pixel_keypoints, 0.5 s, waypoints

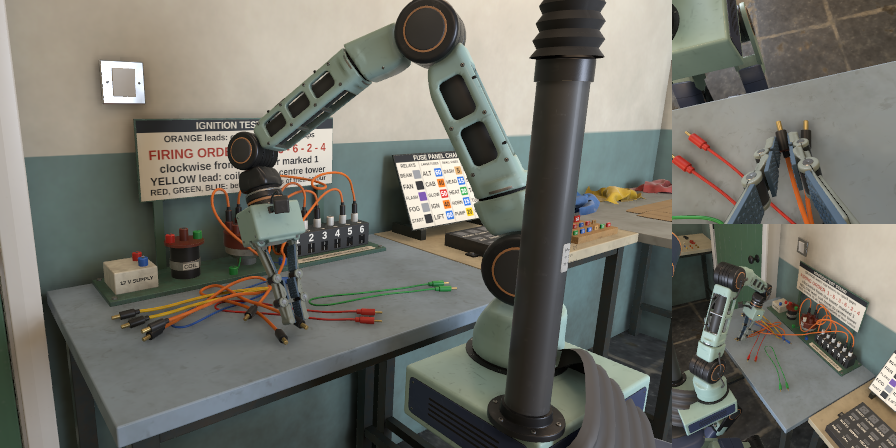R -72 145 871, 26 96 -12, -77 13 -62, 13. Base. Camera 387, 2 -97 -23

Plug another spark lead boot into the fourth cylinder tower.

R466431562458526596450526603
